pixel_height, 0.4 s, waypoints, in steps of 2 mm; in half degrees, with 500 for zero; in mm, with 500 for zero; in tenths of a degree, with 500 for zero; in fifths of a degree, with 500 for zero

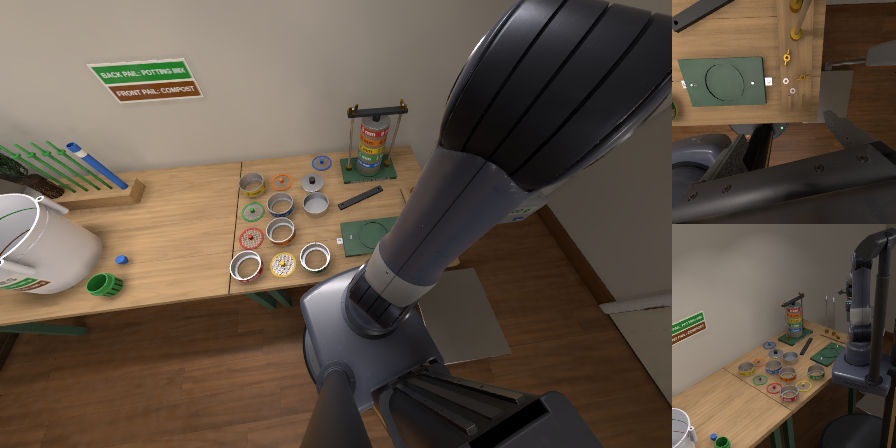R 313 528 344, 1 100 0, 92 0 38, 110. Base. Head -23 61. Camera 1555, 0 87 49, 100 0 0

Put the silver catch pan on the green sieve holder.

R402203496501500501500
